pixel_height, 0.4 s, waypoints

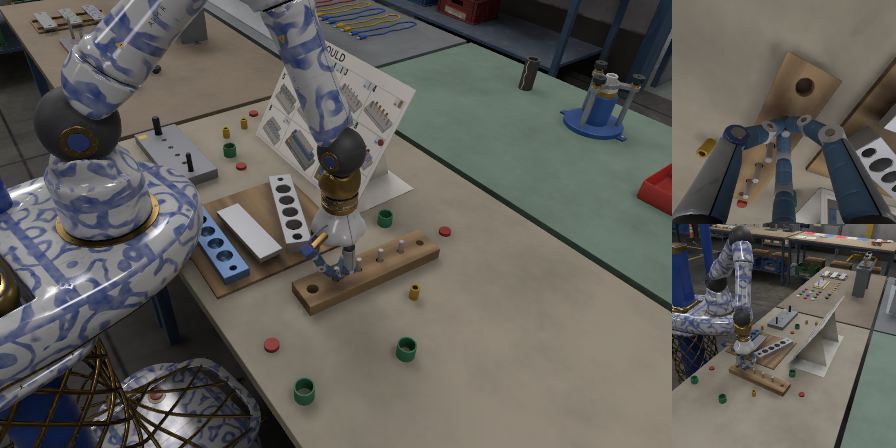R 25 656 647, 1 100 -1, -47 1 88, 4, tips 0 -8 146, 9 5 146, -10 5 146. Base. Camera 707, 2 64 76, 100 -3 0

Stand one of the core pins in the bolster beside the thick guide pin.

R335255083500500500499t500514491i480490487m519490487 B500500500
